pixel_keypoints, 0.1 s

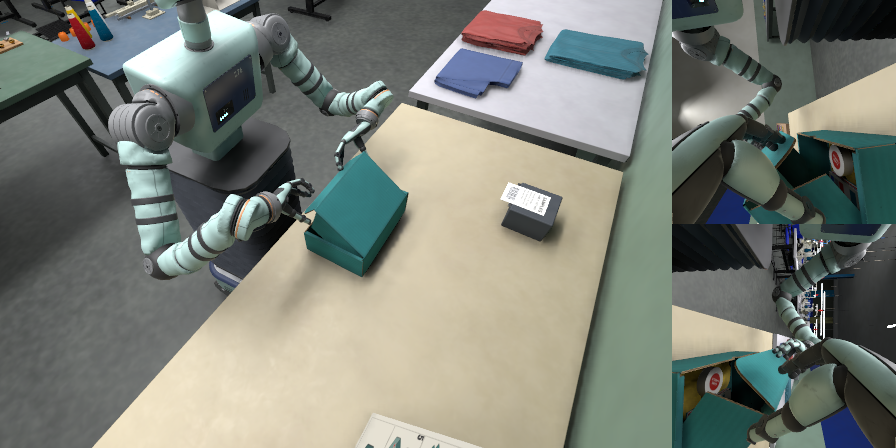R -68 -42 814, 70 31 64, 1 -91 42, 63, tips 13 2 106, 17 75 108, 3 79 105. L 54 -166 964, 17 98 8, 91 -19 36, 79, tips 13 6 105, 18 -86 105, 4 -86 105. Base. Camera 1579, -4 -61 -79

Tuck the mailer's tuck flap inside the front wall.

R454423459486488470492438473t500497499i501501497m500497500 L512347500535407502501415499t500501500i500501501m500501500 B500500500
